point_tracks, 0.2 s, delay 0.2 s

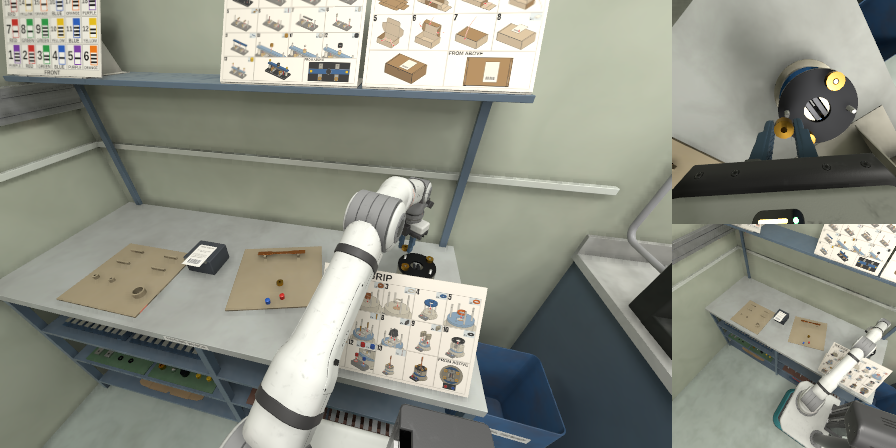R 244 80 921, 0 81 58, 69 42 -58, 25. Base. Head -77 36. Camera 780, 0 -81 -58
0: (410.5, 217.5, 0.851)
1: (399.3, 242.7, 0.934)
2: (410.1, 248.7, 0.907)
base: (0.000, 0.000, 0.000)
head: (-1.350, 0.625)

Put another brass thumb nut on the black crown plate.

0: (411.6, 220.1, 0.855)
1: (401.7, 245.8, 0.934)
2: (409.9, 250.3, 0.915)
